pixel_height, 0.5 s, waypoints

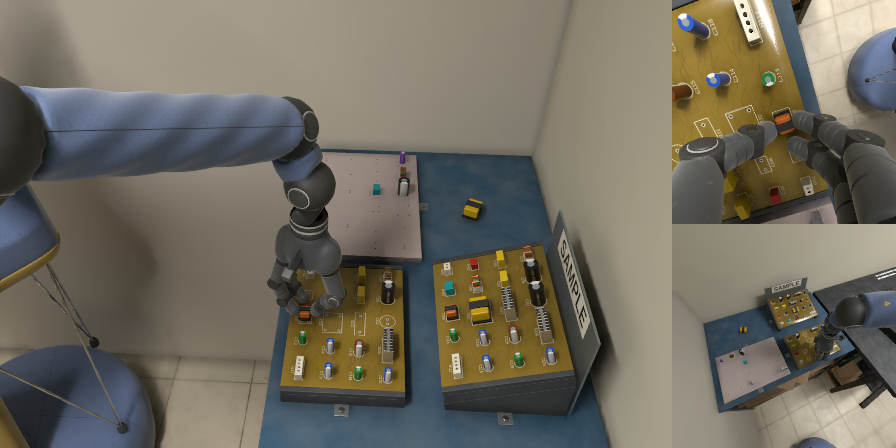R -47 880 770, -4 100 0, -90 -4 43, 12, tips 0 -19 177, 15 18 179, -15 14 177. Base. Camera 928, 0 67 74, 100 0 0

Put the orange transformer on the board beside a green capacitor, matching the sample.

R307303044499495500488t500502499i500496499m500500500 B500500500
